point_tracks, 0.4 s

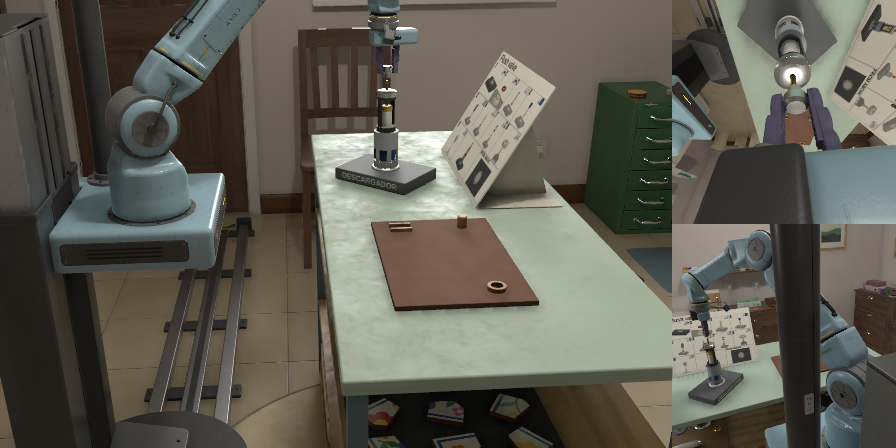R 106 -355 1719, 0 92 39, 96 -12 27, 23. Base. Camera 612, -1 -92 -39
0: (382.6, 13.0, 1.672)
1: (372.6, 67.8, 1.713)
2: (390.4, 66.6, 1.725)
base: (0.000, 0.000, 0.000)

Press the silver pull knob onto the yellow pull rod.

0: (382.5, 15.9, 1.674)
1: (374.5, 70.5, 1.717)
2: (388.3, 69.5, 1.726)
